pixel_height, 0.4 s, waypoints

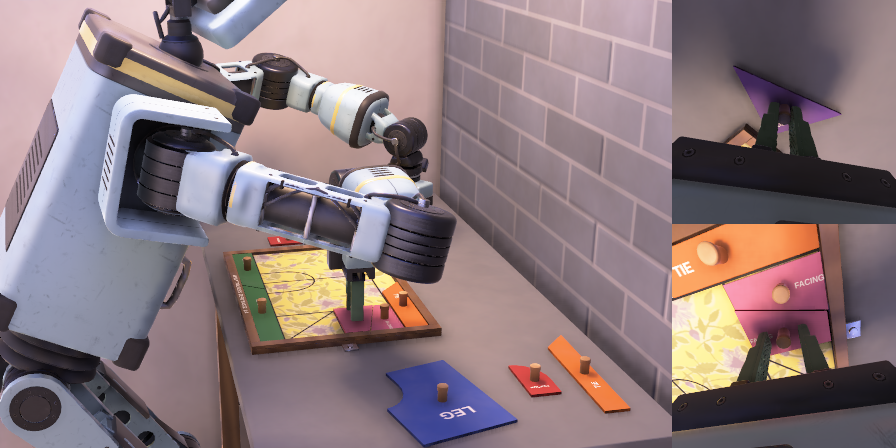R 28 664 1490, 0 100 0, 15 0 -99, 34. L 134 672 1866, 0 100 0, 74 0 -67, 14. Base. Camera 696, 0 33 95, 100 0 0

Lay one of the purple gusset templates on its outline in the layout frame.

R379290071500502500500 L398218072500492500486 B500500500
